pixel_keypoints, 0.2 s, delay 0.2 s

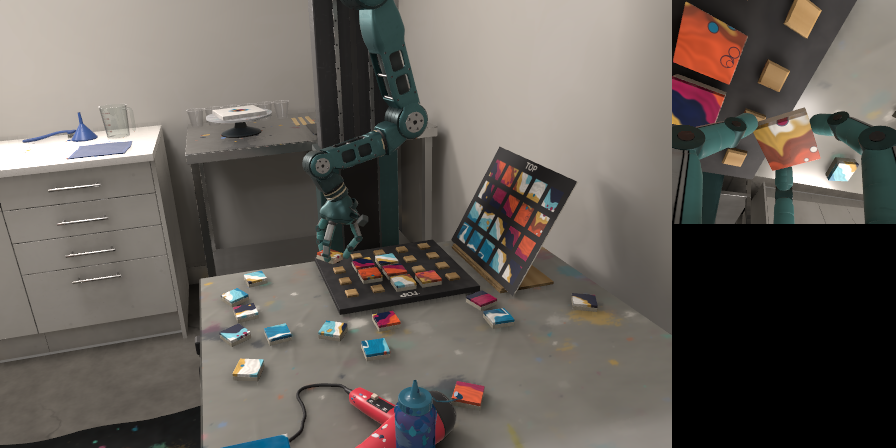R -9 75 1474, -14 94 30, -97 -8 -22, 58, tips 0 -37 152, 31 18 152, -33 19 152. Base. Camera 705, -6 -93 -37

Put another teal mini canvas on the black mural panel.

R505488476519554467496549496t500506498i494497498m507495498
